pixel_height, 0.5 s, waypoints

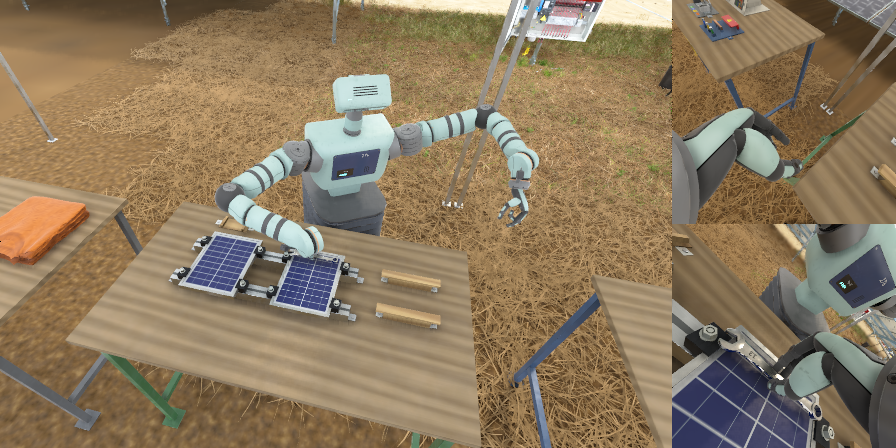R -54 884 756, -3 100 2, 25 -1 97, 10, tips 12 26 104, 18 49 105, 3 49 105. L 599 775 830, -64 68 -35, -75 -47 46, 15, tips 13 -20 104, 13 -59 105, 5 -37 62. Base. Camera 966, 2 70 72, 100 -3 0

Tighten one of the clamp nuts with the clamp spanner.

R309253099500480500490t501511496i499492497m500497499 L504220191t500500500i500500500m500500500
